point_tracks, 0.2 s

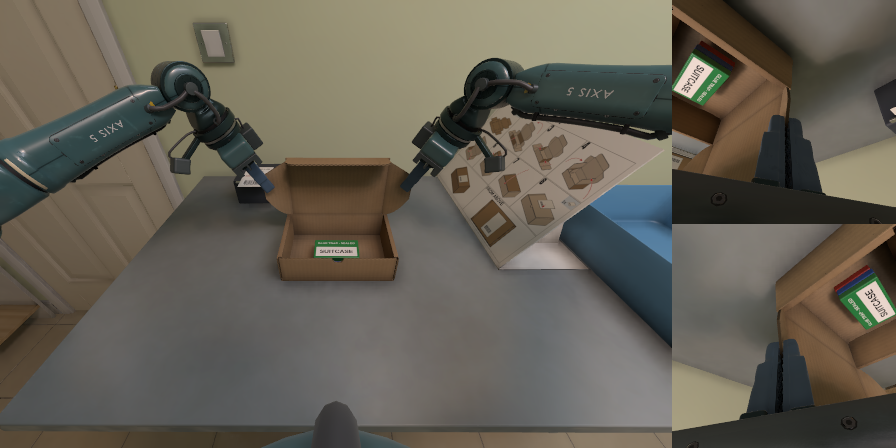R 146 -81 524, -37 55 75, -51 56 -66, 2. L -140 -79 523, 37 54 75, -51 -56 65, 2. Base. Head 0 38. Camera 416, 0 -79 -61
0: (449.3, 134.4, 0.433)
1: (409.3, 179.9, 0.531)
2: (405.7, 184.9, 0.516)
10: (223.7, 135.8, 0.433)
11: (263.3, 180.9, 0.531)
12: (267.0, 185.9, 0.516)
base: (0.000, 0.000, 0.000)
head: (0.000, 0.658)

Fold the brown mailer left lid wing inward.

0: (443.8, 138.5, 0.421)
1: (407.6, 182.8, 0.523)
2: (402.3, 186.8, 0.512)
10: (229.2, 139.2, 0.421)
11: (265.5, 183.3, 0.523)
12: (270.9, 187.3, 0.512)
